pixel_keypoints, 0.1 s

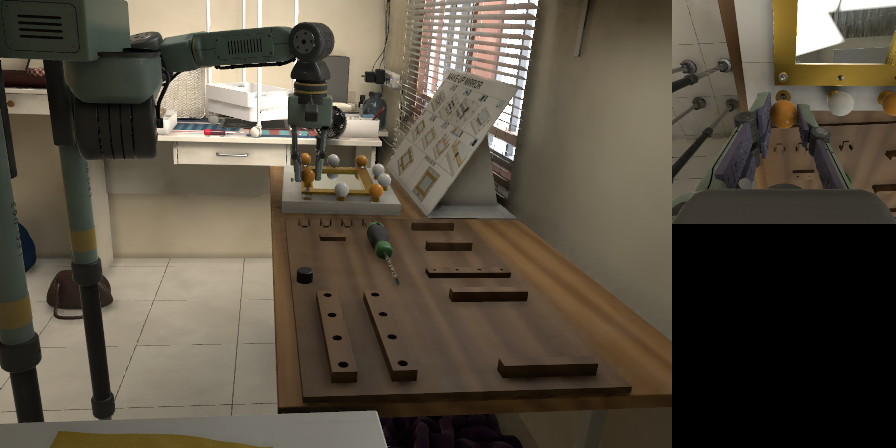R -56 -106 1140, -4 94 33, 100 2 8, 27. Base. Camera 366, 5 -94 -33

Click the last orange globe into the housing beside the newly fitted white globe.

R473338504466427505476428503
